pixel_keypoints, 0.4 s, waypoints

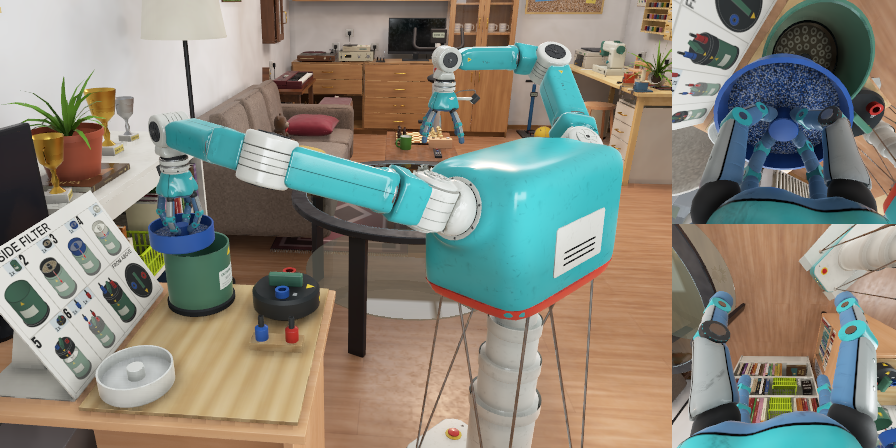R 305 -257 1602, 0 93 37, -77 24 -59, 126, tips 0 -73 123, 72 0 123, 0 72 123, -72 0 123. L -337 5 1205, 0 93 37, 17 -37 91, 25, tips 0 18 122, 19 0 122, 0 -20 122, -19 0 123. Base. Camera 685, 0 -93 -38

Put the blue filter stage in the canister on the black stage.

R606304500m500500500 L353424554360495546355503559t500469477i458500462m500542463r543500461 B500500500
